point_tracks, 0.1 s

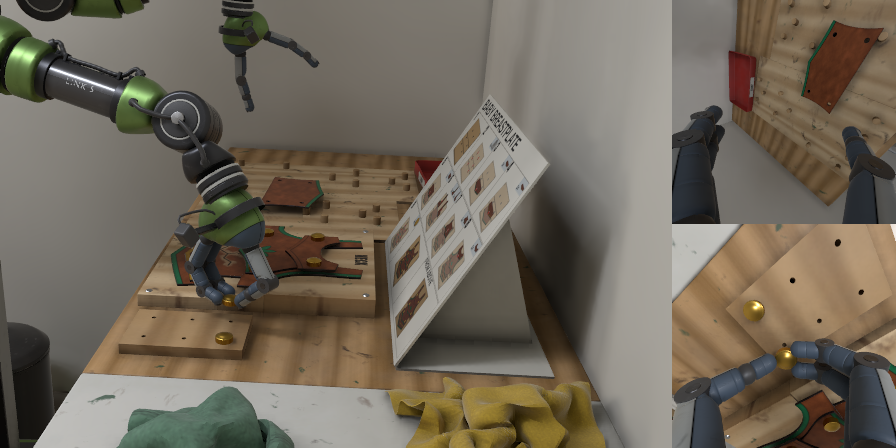R -134 103 1017, -4 94 33, -83 -22 51, 13, tips 0 -16 129, 12 15 130, -12 14 130. L -108 -273 1523, 54 75 38, -82 57 5, 126, tips 0 75 145, 12 -74 147, -12 -74 147. Base. Camera 453, 4 -94 -33
0: (230.9, 214.9, 0.978)
1: (240.9, 307.0, 1.009)
2: (221.1, 300.0, 1.026)
3: (0.000, -0.016, 0.129)
4: (0.012, 0.015, 0.130)
5: (-0.012, 0.014, 0.130)
10: (242.0, 28.4, 1.477)
11: (247.8, 102.9, 1.527)
12: (309.9, 58.8, 1.520)
13: (0.000, 0.075, 0.145)
14: (0.012, -0.074, 0.147)
15: (-0.012, -0.074, 0.147)
base: (0.000, 0.000, 0.000)

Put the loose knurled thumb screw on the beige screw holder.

0: (230.7, 217.1, 0.978)
1: (236.7, 307.7, 1.012)
2: (224.8, 303.5, 1.023)
3: (0.000, -0.012, 0.127)
4: (0.012, 0.013, 0.129)
5: (-0.012, 0.012, 0.128)
10: (241.9, 28.3, 1.477)
11: (247.7, 102.9, 1.527)
12: (309.8, 58.8, 1.520)
